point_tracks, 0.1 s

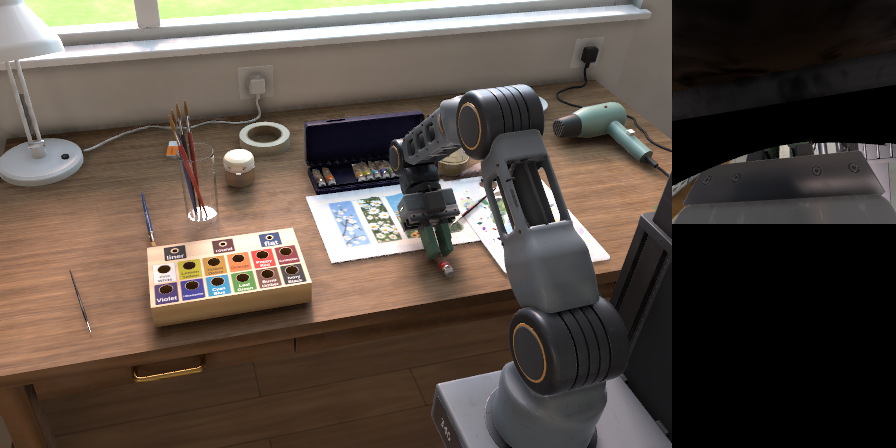R 186 44 1216, 22 92 -33, 96 -15 23, 15. Base. Camera 794, 3 -79 -61
0: (420.6, 187.5, 1.255)
1: (429.3, 249.3, 1.211)
2: (447.5, 246.1, 1.220)
base: (0.000, 0.000, 0.000)

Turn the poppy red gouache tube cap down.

0: (422.6, 181.0, 1.240)
1: (434.0, 244.2, 1.206)
2: (444.4, 242.3, 1.211)
